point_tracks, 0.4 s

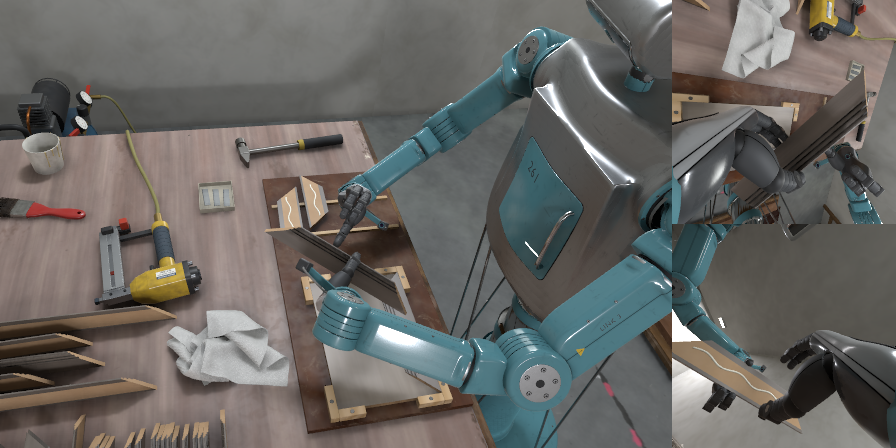R 15 9 1063, -37 68 -64, 25 -59 -77, 69, tips 15 5 125, 21 89 126, 4 88 125. L 21 82 1003, 34 -57 75, 39 -64 -67, 50, tips 15 -15 124, 21 -79 125, 4 -80 125. Base. Camera 1784, 8 -71 -70
0: (364.4, 187.4, 1.140)
1: (337.3, 241.0, 1.097)
2: (349.5, 213.6, 1.029)
3: (0.015, 0.005, 0.125)
4: (0.021, 0.089, 0.126)
5: (0.004, 0.088, 0.125)
10: (322.6, 315.7, 0.914)
11: (354.7, 257.2, 0.980)
12: (339.1, 280.0, 1.026)
13: (0.015, -0.015, 0.124)
14: (0.021, -0.079, 0.125)
15: (0.004, -0.080, 0.125)
base: (0.000, 0.000, 0.000)

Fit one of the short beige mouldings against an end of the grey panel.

0: (360.6, 177.3, 1.165)
1: (332.0, 231.9, 1.152)
2: (332.0, 209.6, 1.074)
5: (0.004, 0.089, 0.125)
10: (318.1, 313.3, 0.916)
11: (353.0, 271.0, 1.004)
12: (336.8, 289.7, 1.032)
13: (0.016, -0.028, 0.122)
14: (0.020, -0.071, 0.124)
15: (0.004, -0.075, 0.124)
